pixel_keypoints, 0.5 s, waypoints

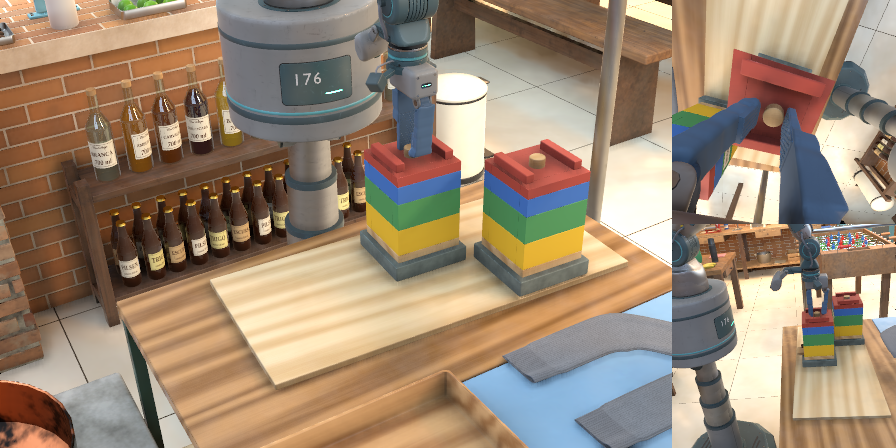R 121 -137 1472, 5 85 52, -42 -46 78, 31. Camera 879, -5 -85 -52

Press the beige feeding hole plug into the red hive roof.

R564215488575329484555308493
